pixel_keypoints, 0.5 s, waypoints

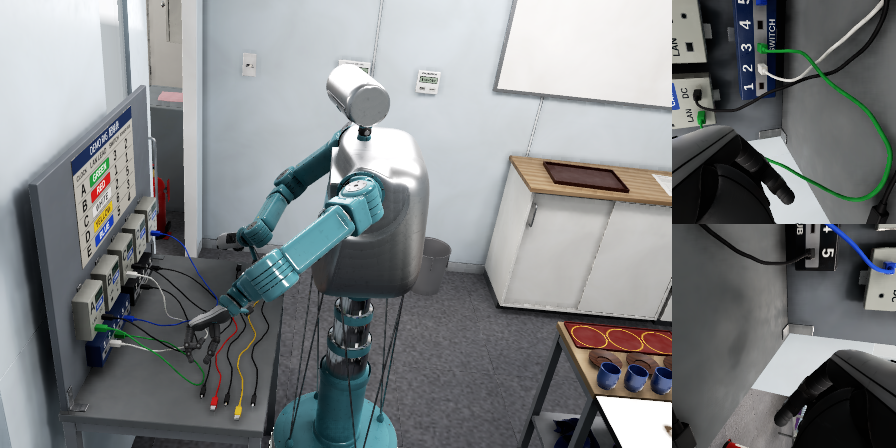R -354 82 2043, -5 25 97, -99 -10 -3, 14, tips 15 26 125, 15 67 125, 7 44 74. L -348 340 1532, -7 94 -34, 99 9 5, 12, tips 15 -28 124, 15 -65 125, 7 -44 74. Base. Camera 1138, 10 -88 -46

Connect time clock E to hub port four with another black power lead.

R398542506408553506395552506t500500500i500499500m500500500 L374658505374729506362728505t500500500i500500500m500500499 B500500500
